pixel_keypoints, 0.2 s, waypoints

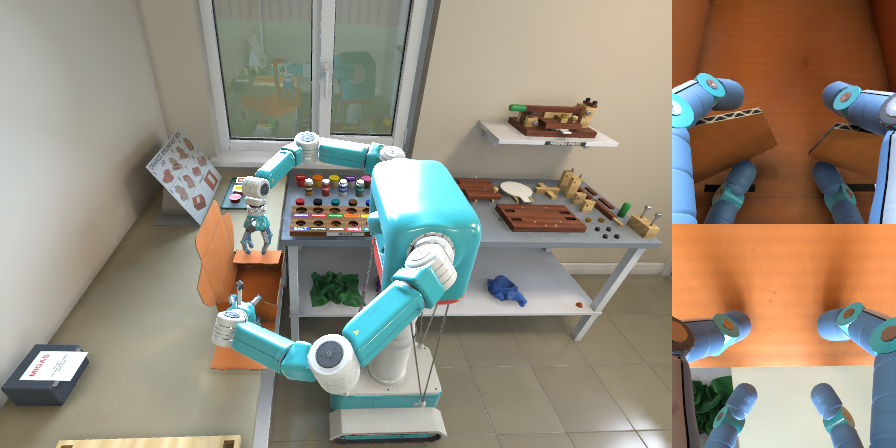R -271 84 1222, -5 94 34, -73 -27 63, 54, tips 0 -34 123, 34 0 123, 0 34 123, -34 0 123. L -269 256 1074, -4 1 100, 72 -69 3, 59, tips 0 38 123, 39 0 123, 0 -35 123, -35 0 123. Base. Camera 877, 5 -81 -58

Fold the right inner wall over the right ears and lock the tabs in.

R419485500427540497414529502t500498501i501500501m500500500r500500500 L402646510423612508401645509t500499500i495500500m500481501r484500501 B500500500
